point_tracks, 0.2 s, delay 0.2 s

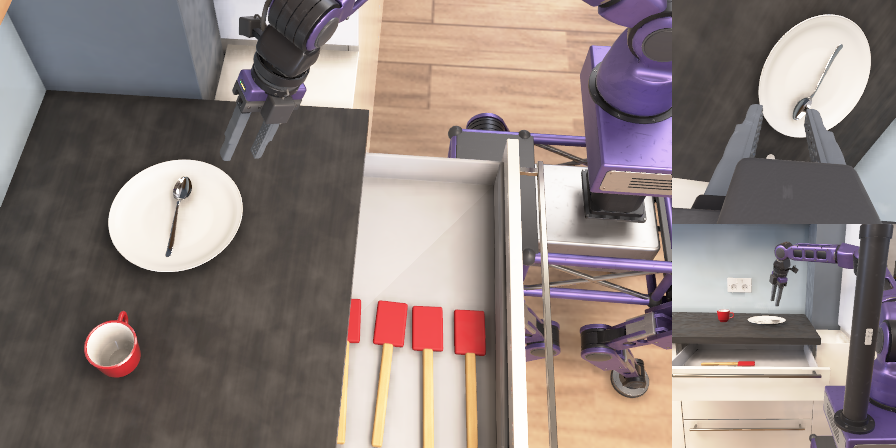R -129 -103 1077, -38 58 72, -84 12 -53, 36. Camera 1120, -2 -53 -85
0: (269.4, 87.9, 0.990)
1: (259.7, 147.4, 1.092)
2: (223.2, 150.1, 1.062)

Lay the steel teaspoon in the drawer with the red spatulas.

0: (226.4, 99.0, 1.030)
1: (220.3, 166.2, 1.118)
2: (186.6, 161.0, 1.099)
